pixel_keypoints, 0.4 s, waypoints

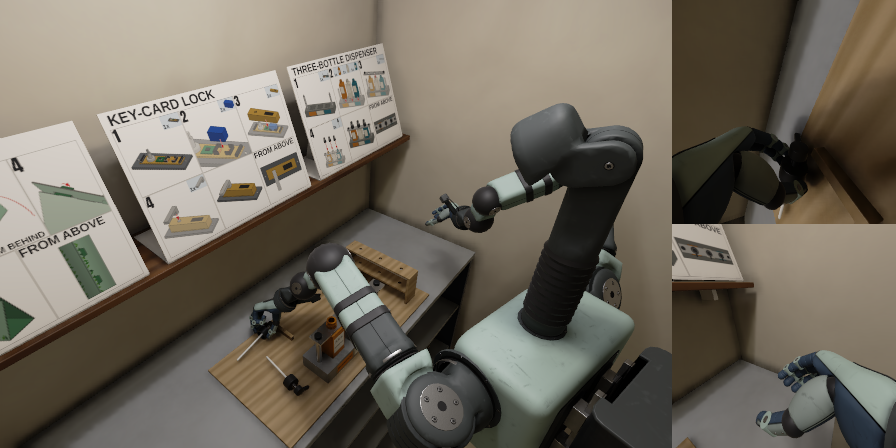R 287 -17 1157, -64 30 71, 54 -49 69, 46, tips 13 10 104, 17 69 105, 4 68 105, -10 69 102. L -199 293 1063, -24 95 17, 84 30 -46, 27, tips 13 -19 104, 20 -58 105, 5 -58 105, -8 -34 49. Base. Camera 866, -1 -83 -56

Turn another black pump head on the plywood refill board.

R630470500591497503598483497t500499500m500500500r500500500 L435589486430654489422646484t501480494i499510498m500511496r500500498 B500500500
